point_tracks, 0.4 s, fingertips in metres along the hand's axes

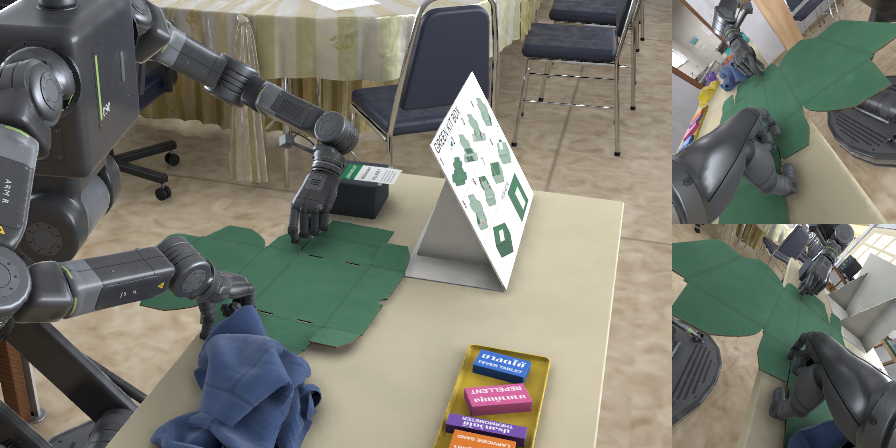R -188 171 1573, 5 84 54, 46 -50 74, 30, tips 16 16 107, 16 78 108, 6 43 74, -10 40 66, -22 39 60. L -61 33 1843, -4 93 37, 38 -33 86, 30, tips 16 -16 107, 16 -78 107, 6 -44 75, -10 -40 66, -22 -39 60. Base. Camera 869, 0 -89 -46
0: (215.3, 266.6, 1.508)
1: (215.3, 333.5, 1.554)
2: (231.5, 316.2, 1.591)
3 thumb: (0.016, 0.016, 0.107)
4 index: (0.016, 0.078, 0.108)
5 middle: (0.006, 0.043, 0.074)
6 ring: (-0.010, 0.040, 0.066)
7 little: (-0.022, 0.039, 0.060)
10: (306.1, 182.0, 1.798)
11: (309.4, 235.2, 1.864)
12: (299.0, 243.9, 1.821)
13 thumb: (0.016, -0.016, 0.107)
14 index: (0.016, -0.078, 0.107)
15 middle: (0.006, -0.044, 0.075)
16 ring: (-0.010, -0.040, 0.066)
17 little: (-0.022, -0.039, 0.060)
base: (0.000, 0.000, 0.000)

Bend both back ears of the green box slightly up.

0: (219.1, 264.0, 1.521)
1: (219.3, 330.3, 1.567)
2: (235.2, 313.7, 1.604)
3 thumb: (0.016, 0.017, 0.107)
4 index: (0.016, 0.078, 0.109)
5 middle: (0.006, 0.043, 0.075)
7 little: (-0.021, 0.039, 0.060)
10: (303.0, 185.7, 1.791)
11: (306.5, 239.1, 1.856)
12: (295.8, 247.8, 1.813)
13 thumb: (0.015, -0.016, 0.106)
16 ring: (-0.010, -0.040, 0.067)
17 little: (-0.021, -0.039, 0.060)
